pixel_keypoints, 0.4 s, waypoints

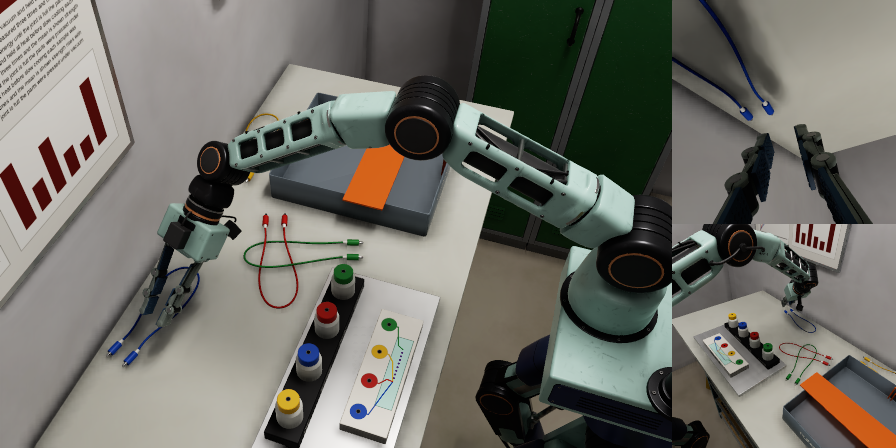R -305 146 1208, -44 87 21, 80 49 -35, 28. Base. Camera 1105, 0 -67 -74

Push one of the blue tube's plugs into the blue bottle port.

R330582524292657521309681518 B500500500
